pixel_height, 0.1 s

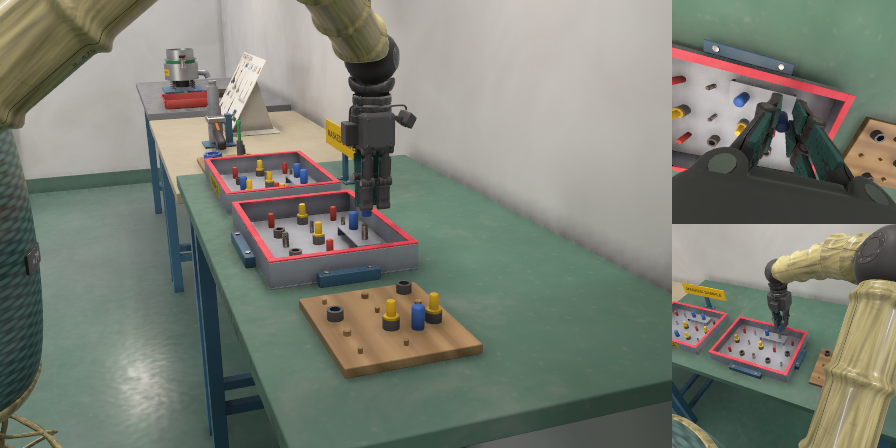R 54 330 1144, 0 100 0, 26 0 -97, 16. Camera 428, -1 31 95, 100 2 0

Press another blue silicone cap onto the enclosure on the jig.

R370201088500496500499
